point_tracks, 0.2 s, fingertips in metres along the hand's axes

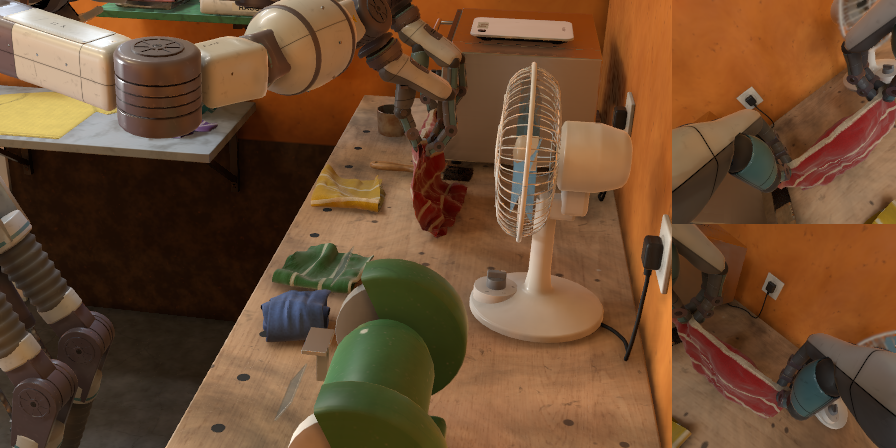R 154 -144 1704, -1 91 42, 100 4 -5, 0, tips 22 51 151, 30 70 153, 6 69 153. L 197 -234 1897, 0 91 41, -95 -13 28, 0, tips 22 -54 151, 30 -71 154, 6 -69 153. Base. Camera 1614, 1 -91 -42
0: (424.9, 76.3, 1.654)
1: (415.8, 141.7, 1.704)
2: (427.1, 142.1, 1.703)
3 thumb: (0.022, 0.051, 0.151)
4 index: (0.030, 0.070, 0.153)
5 middle: (0.006, 0.069, 0.153)
10: (437.0, 45.1, 1.848)
11: (429.5, 104.6, 1.900)
12: (439.4, 105.5, 1.894)
13 thumb: (0.022, -0.054, 0.151)
14 index: (0.030, -0.071, 0.154)
15 middle: (0.006, -0.069, 0.153)
base: (0.000, 0.000, 0.000)

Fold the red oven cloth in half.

0: (413.6, 83.1, 1.663)
1: (404.5, 147.9, 1.714)
2: (415.7, 148.3, 1.712)
3 thumb: (0.022, 0.057, 0.149)
4 index: (0.030, 0.065, 0.151)
5 middle: (0.006, 0.069, 0.152)
10: (427.0, 51.8, 1.856)
11: (419.5, 110.7, 1.908)
12: (429.3, 111.7, 1.902)
13 thumb: (0.023, -0.062, 0.148)
14 index: (0.030, -0.065, 0.152)
15 middle: (0.006, -0.069, 0.152)
